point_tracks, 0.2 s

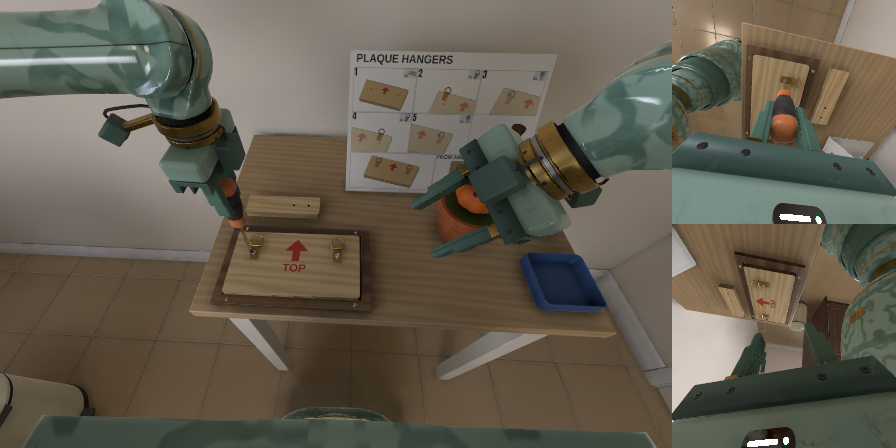R 120 2 347, -59 43 69, 24 90 -35, 56. L -165 -38 428, 0 58 81, 9 -81 58, 29. Base. Head 1 54. Camera 516, 0 -59 -80
0: (535.9, 171.2, 0.265)
1: (420.7, 197.8, 0.361)
2: (443.1, 253.3, 0.334)
10: (195.5, 132.1, 0.330)
11: (232.0, 186.6, 0.442)
12: (222.0, 210.7, 0.414)
base: (0.000, 0.000, 0.000)
head: (0.024, 0.935)

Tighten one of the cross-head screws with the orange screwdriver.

0: (535.4, 170.9, 0.266)
1: (420.5, 197.6, 0.361)
2: (442.8, 252.9, 0.335)
10: (195.5, 136.1, 0.334)
11: (231.8, 197.0, 0.437)
12: (221.9, 205.2, 0.427)
